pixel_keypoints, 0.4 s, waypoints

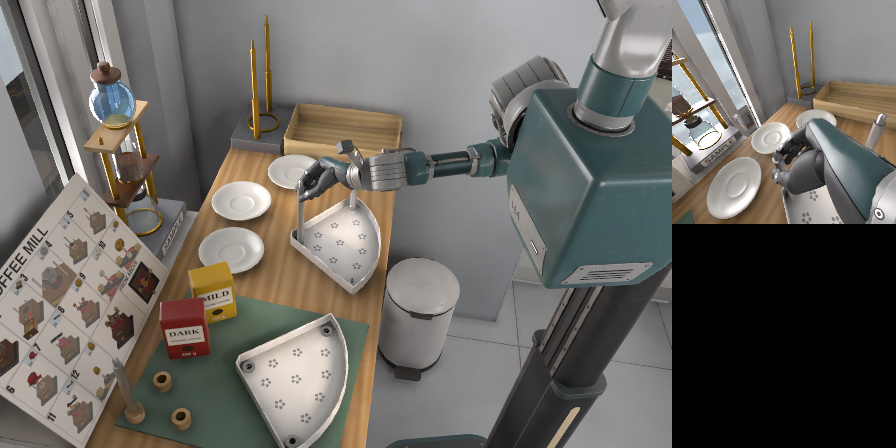R -74 -71 1280, -75 57 33, -20 -68 70, 12, tips 15 31 125, 21 58 126, 4 59 126, -13 60 122, -28 62 110. Base. Camera 993, 5 -73 -69

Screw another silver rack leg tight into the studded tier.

R507402500466455504465447497t502524491i499485495m501493497r500490500l500490500
